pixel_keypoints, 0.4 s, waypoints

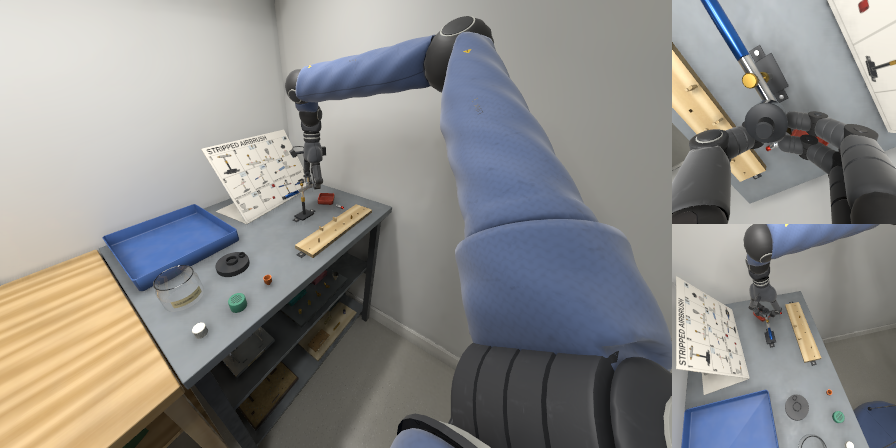R -85 -149 899, 0 84 54, -34 -51 79, 0, tips 0 -10 158, 15 10 161, -15 4 158. Base. Camera 466, 0 -84 -54

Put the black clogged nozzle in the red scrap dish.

R479398511t500506497i500491495m500497499 B500500500
